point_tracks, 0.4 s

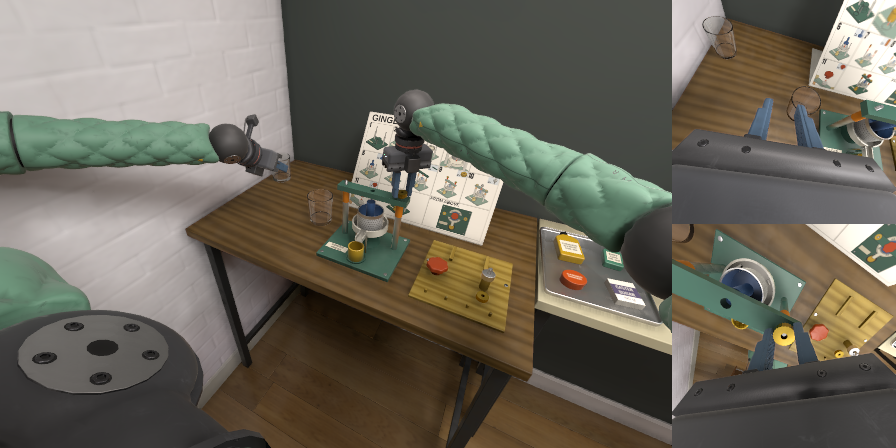R 174 -85 813, 0 81 59, 98 -12 16, 27. L -167 -166 890, 37 7 93, 89 27 -37, 31. Base. Head 41 35. Camera 606, 0 -81 -58
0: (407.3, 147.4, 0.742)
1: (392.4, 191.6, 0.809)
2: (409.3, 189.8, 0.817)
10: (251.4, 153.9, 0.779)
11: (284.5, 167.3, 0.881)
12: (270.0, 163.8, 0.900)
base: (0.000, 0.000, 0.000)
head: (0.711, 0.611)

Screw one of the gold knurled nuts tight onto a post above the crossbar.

0: (407.1, 147.4, 0.742)
1: (394.3, 188.6, 0.822)
2: (408.0, 193.5, 0.801)
10: (251.3, 153.9, 0.779)
11: (284.5, 167.3, 0.880)
12: (269.9, 163.8, 0.900)
